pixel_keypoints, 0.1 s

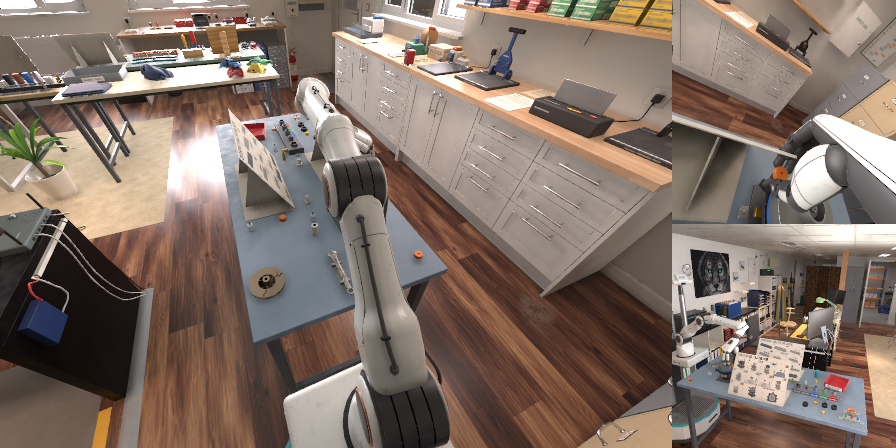R 65 -196 933, 0 70 71, 100 -5 5, 17, tips 20 47 176, 33 84 178, 8 86 177, -14 60 80, -31 59 72. Base. Head -22 45. Camera 689, 0 -71 -71

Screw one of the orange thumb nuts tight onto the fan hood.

R518371502514418502520418500t503517495i499492497m501492496r500500500l501500500 B500500500
